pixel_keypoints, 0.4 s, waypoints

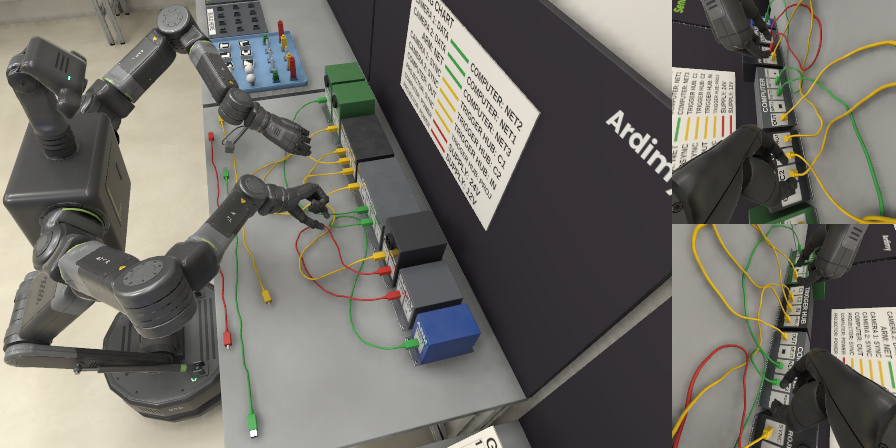R -32 -10 1033, 66 62 42, 31 -74 60, 9, tips 16 30 124, 15 65 125, 7 42 73, -10 41 65, -21 39 58. L -92 -213 1198, 48 7 87, -71 -55 44, 10, tips 15 -29 124, 15 -65 125, 6 -43 74, -10 -41 63, -22 -39 58. Base. Camera 1777, 0 -63 -78

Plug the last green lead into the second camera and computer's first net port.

R430511408456584392467568395t500500500i500500500m499501501r500500501l501500501 L416378485430384493441390496t500500500i500500500m500500501r500500503l501500502 B500500500
